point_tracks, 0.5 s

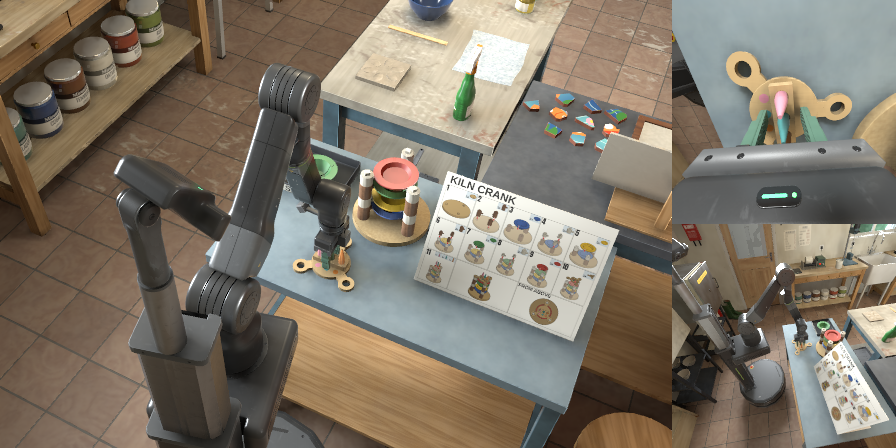R -13 86 1934, -3 66 75, 44 -66 61, 46. Base. Camera 1531, 3 -66 -75
0: (331.2, 225.7, 1.844)
1: (324.4, 265.0, 1.914)
2: (335.6, 247.5, 1.954)
base: (0.000, 0.000, 0.000)

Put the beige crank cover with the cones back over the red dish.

0: (331.1, 226.6, 1.847)
1: (327.7, 260.5, 1.928)
2: (332.2, 253.5, 1.944)
